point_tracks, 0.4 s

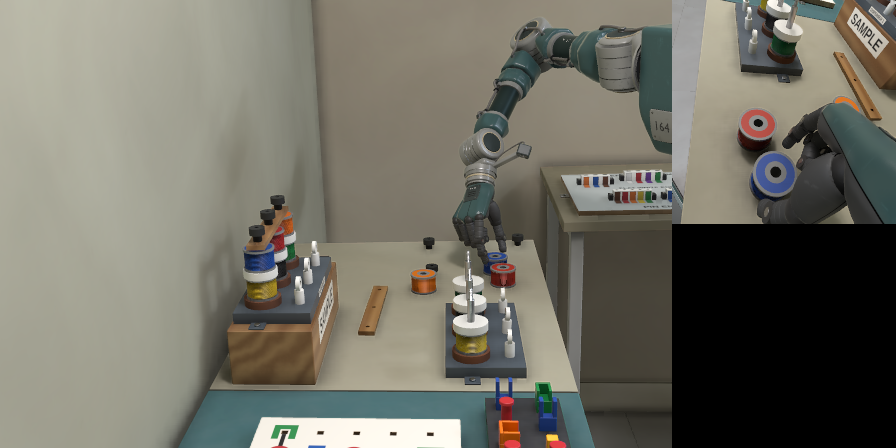R 310 55 1708, 32 95 8, -60 26 -76, 39, tips 15 9 124, 15 83 125, 7 43 74, -10 40 66, -21 39 60. Base. Camera 620, -6 -95 -30
0: (473.7, 193.0, 1.699)
1: (499.1, 246.4, 1.730)
2: (485.3, 255.0, 1.685)
3: (0.015, 0.009, 0.124)
4: (0.015, 0.083, 0.125)
5: (0.007, 0.043, 0.074)
6: (-0.010, 0.040, 0.066)
7: (-0.021, 0.039, 0.060)
base: (0.000, 0.000, 0.000)

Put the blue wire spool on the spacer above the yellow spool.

0: (473.4, 199.0, 1.703)
1: (497.8, 252.8, 1.731)
2: (486.0, 260.3, 1.692)
3: (0.015, 0.014, 0.124)
4: (0.015, 0.075, 0.125)
5: (0.007, 0.043, 0.073)
